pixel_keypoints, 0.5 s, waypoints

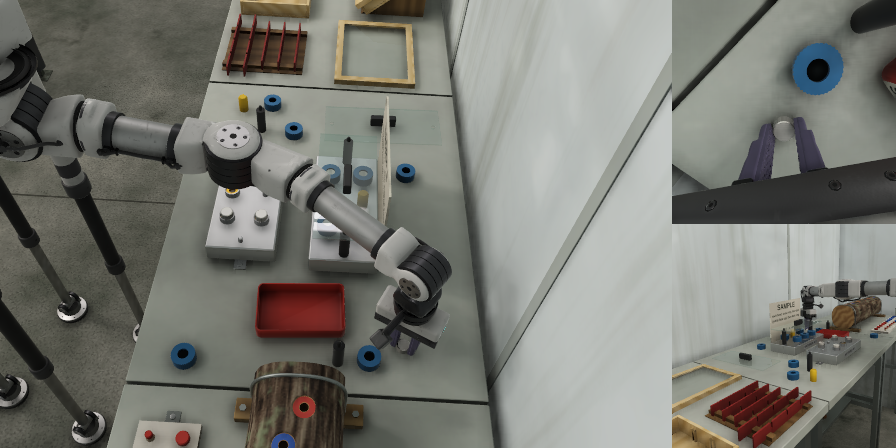R 120 211 1051, -4 62 79, -87 -41 28, 23. Base. Camera 968, 4 -62 -78

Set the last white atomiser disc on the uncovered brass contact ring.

R574529426574601433555586432 B500500500
